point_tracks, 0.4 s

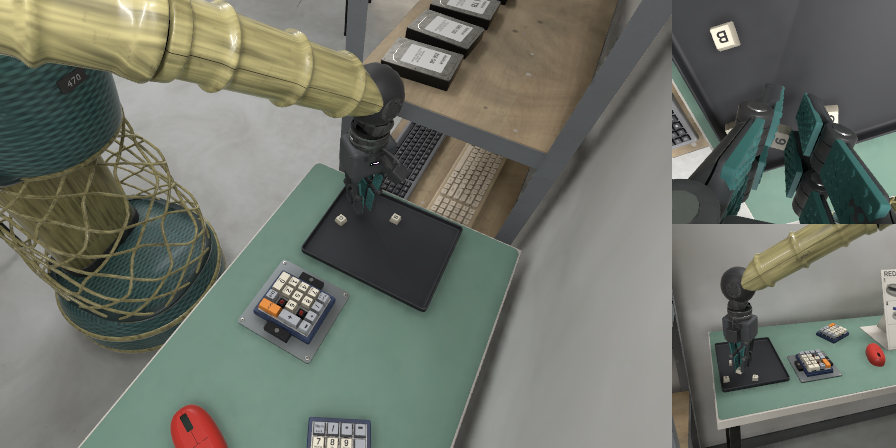R 48 -51 779, -3 59 81, -91 31 -26, 14. Camera 658, 3 -58 -81
0: (366.3, 150.0, 0.682)
1: (368.3, 193.7, 0.784)
2: (352.4, 198.9, 0.775)

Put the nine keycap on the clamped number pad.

0: (362.0, 150.9, 0.658)
1: (360.8, 196.1, 0.759)
2: (352.5, 201.2, 0.751)
